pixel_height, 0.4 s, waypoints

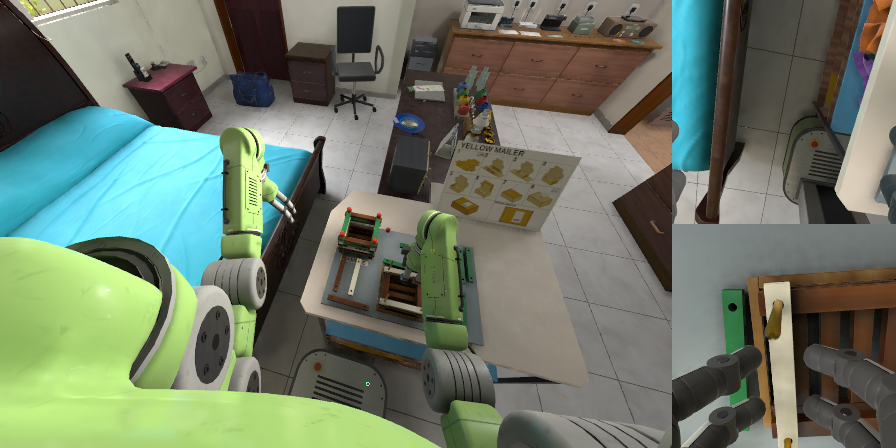R 245 700 306, 0 100 0, -29 0 -96, 25, tips 19 -21 146, 18 20 146, -18 20 146, -18 -21 146. L -213 565 443, 0 100 0, 100 0 -9, 126, tips 18 74 147, 18 -74 147, -18 -74 147, -18 74 147. Base. Camera 779, 0 81 58, 100 0 0

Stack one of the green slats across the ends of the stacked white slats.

R417263148500539500502t500499501i500501500m500501500r500499501 L268213214
